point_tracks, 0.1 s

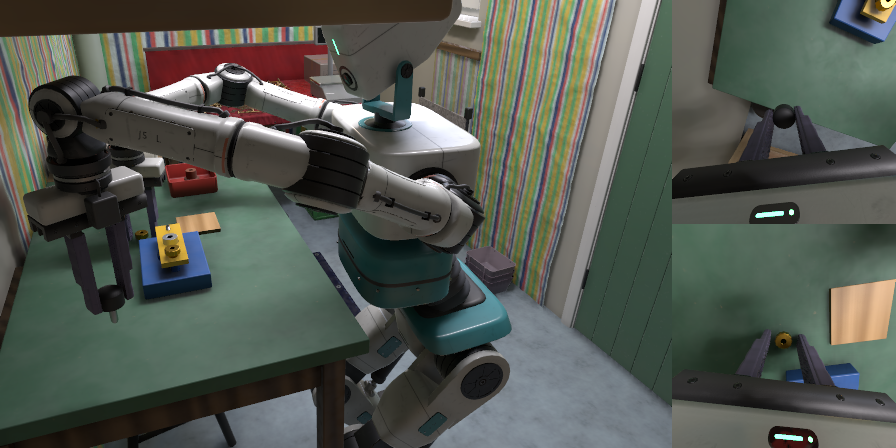R -422 20 1148, -1 89 46, 100 -2 7, 44. L -307 97 715, -2 89 46, 65 -34 68, 35. Base. Camera 561, 1 -89 -46
0: (131.5, 181.2, 1.093)
1: (125.7, 232.6, 1.145)
2: (155.9, 231.9, 1.150)
10: (91.1, 215.6, 0.660)
11: (126.9, 286.3, 0.734)
12: (89.0, 303.7, 0.697)
base: (0.000, 0.000, 0.000)

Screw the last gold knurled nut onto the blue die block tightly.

0: (131.6, 181.1, 1.093)
1: (132.6, 232.4, 1.146)
2: (149.2, 232.0, 1.149)
10: (91.3, 215.0, 0.660)
11: (123.5, 287.4, 0.730)
12: (93.1, 301.3, 0.701)
